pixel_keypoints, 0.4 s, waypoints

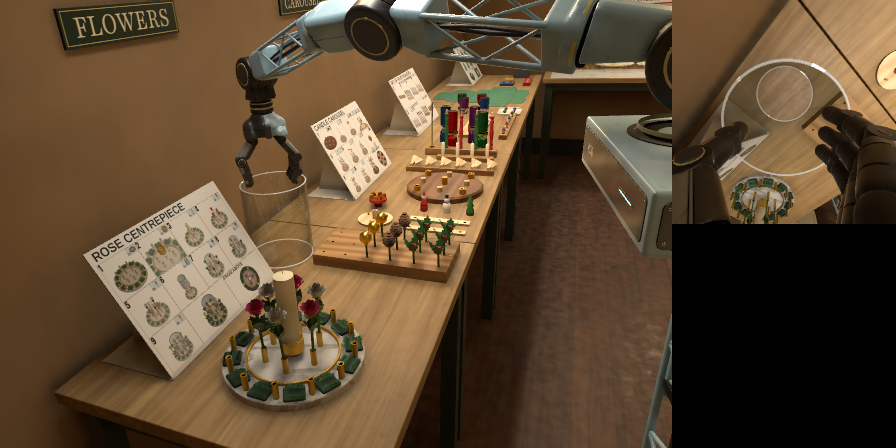R -178 -130 1427, 8 91 42, 95 -19 24, 95, tips 0 -60 176, 30 58 178, 0 58 178, -30 58 178. Camera 692, -7 -91 -41

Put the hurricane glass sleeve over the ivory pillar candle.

R431385512414454511458442512t500500500i500500500m500500500r500500500
